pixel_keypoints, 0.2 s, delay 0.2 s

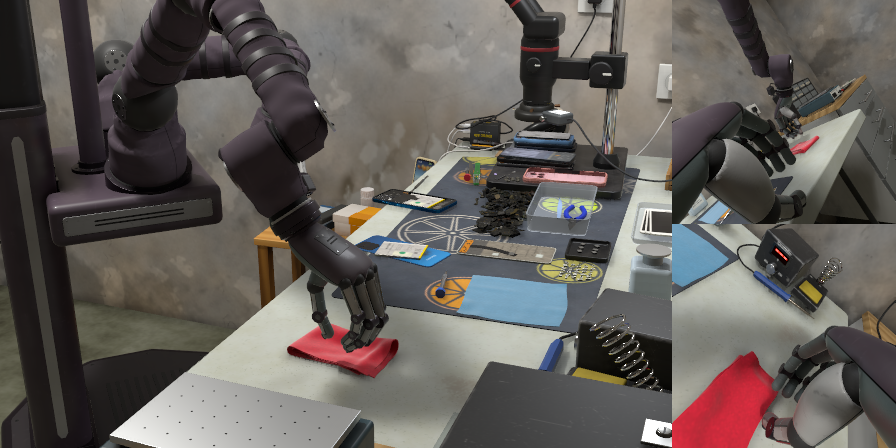R 9 140 1126, 0 93 36, 91 15 -39, 25, tips 15 21 140, 21 62 140, 4 61 140, -13 62 136, -28 65 121. L -103 -12 1476, 9 92 -38, -16 39 91, 30, tips 15 -20 140, 21 -65 141, 4 -65 141, -13 -65 136, -27 -68 121. Camera 564, -3 -94 -34

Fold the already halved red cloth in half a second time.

R502534537491652538523662533t500500500i500500500m500500500r500500500 L434394500t500499500i500500500m500500500r500500500l500500500
